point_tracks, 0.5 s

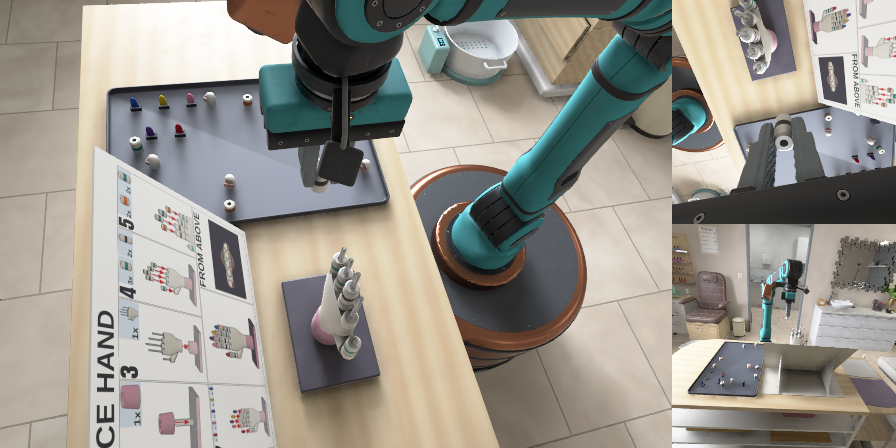R -14 -52 441, -13 46 88, -97 14 -21, 16. Camera 692, 12 -46 -88
0: (336.4, 79.8, 0.336)
1: (338.1, 167.9, 0.445)
2: (302.5, 172.1, 0.437)

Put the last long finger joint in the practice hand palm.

0: (403.3, 207.5, 0.307)
1: (384.9, 269.2, 0.415)
2: (354.8, 274.6, 0.409)
